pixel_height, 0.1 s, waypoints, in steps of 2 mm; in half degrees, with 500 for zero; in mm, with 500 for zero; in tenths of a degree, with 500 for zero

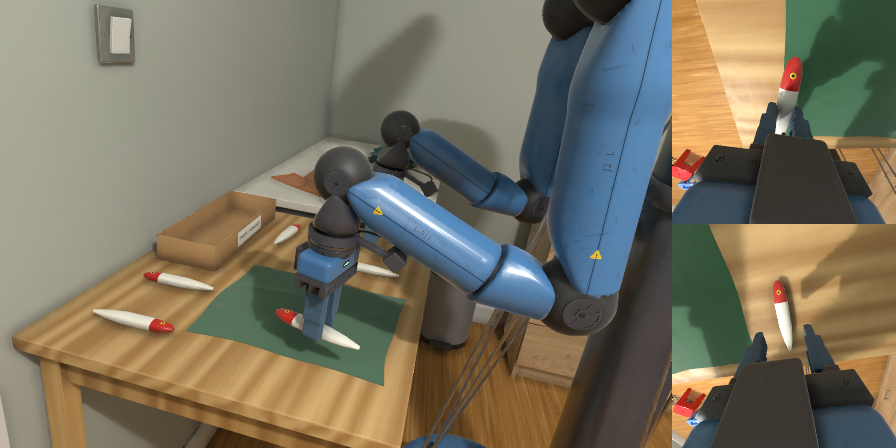R 117 365 905, -10 100 -1, 29 3 96, 54. L 16 379 579, -5 100 1, 47 1 88, 23. Base. Camera 1220, 4 36 93, 99 -11 0

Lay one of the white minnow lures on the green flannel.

R372235427 L316320420500509501492 B500501500
